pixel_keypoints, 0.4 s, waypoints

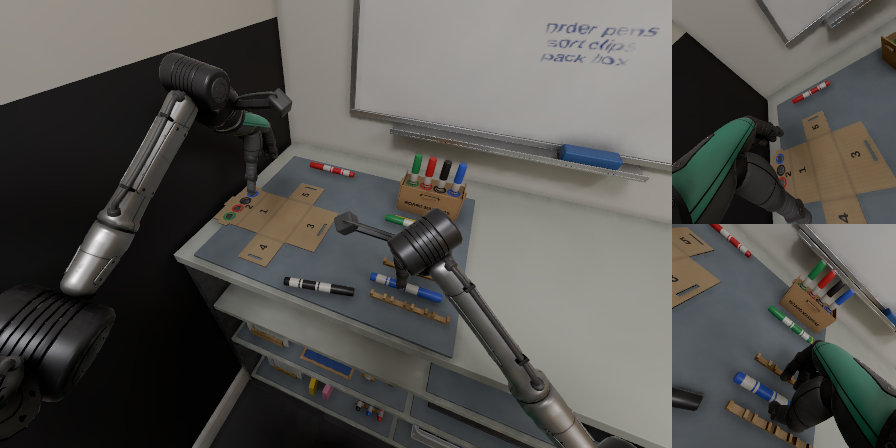R 125 91 536, -1 72 69, 40 -63 66, 17, tips 15 24 124, 15 70 125, 6 43 74, -10 40 66, -22 39 60. L -145 -109 576, -1 72 70, -17 69 -71, 96, tips 15 12 123, 21 -106 124, 4 -106 125, -13 -107 122, -28 -104 102. Base. Head -2 36. Camera 491, 0 -72 -69

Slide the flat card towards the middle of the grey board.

R584481454567568464571548459t500501500i500500500m500500500l501500500 L430372617431473609444424595 B500500500
